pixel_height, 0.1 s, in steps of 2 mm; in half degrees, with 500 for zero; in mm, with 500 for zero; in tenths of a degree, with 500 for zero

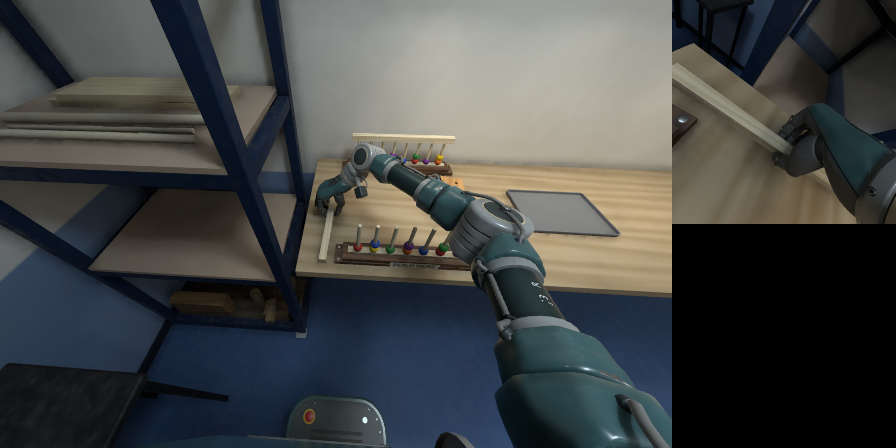R -19 527 500, 1 100 1, -100 1 7, 16, tips 16 31 124, 21 61 126, 4 61 125, -13 60 122, -28 58 109. Base. Camera 1423, 0 76 65, 100 0 0

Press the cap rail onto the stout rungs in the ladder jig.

R329208457500500500485t500511497i499494499m500498499r500499499l500500500 B500500500
